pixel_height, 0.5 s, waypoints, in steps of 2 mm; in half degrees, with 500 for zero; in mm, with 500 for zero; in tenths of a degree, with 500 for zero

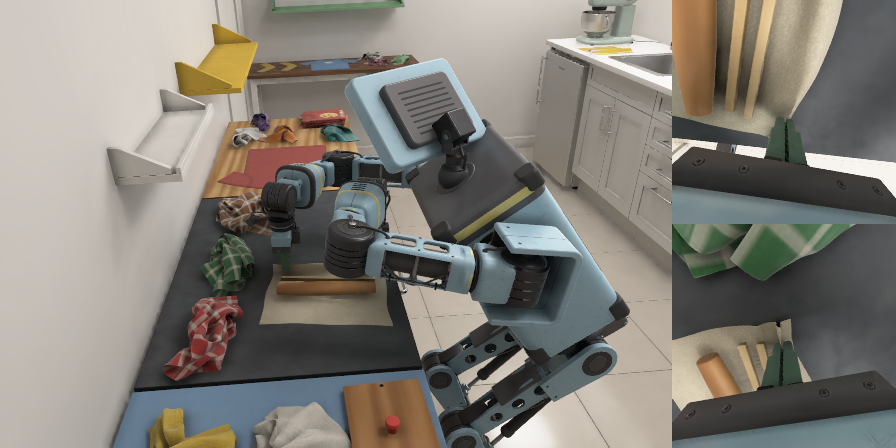R -166 776 1246, 0 100 2, 2 -2 100, 2. L 65 774 1247, 0 100 0, 2 0 100, 2. Base. Camera 1600, -2 46 89, 100 4 0

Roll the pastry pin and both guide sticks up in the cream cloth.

R284261422503501500498 L371258423502501500501 B500500500
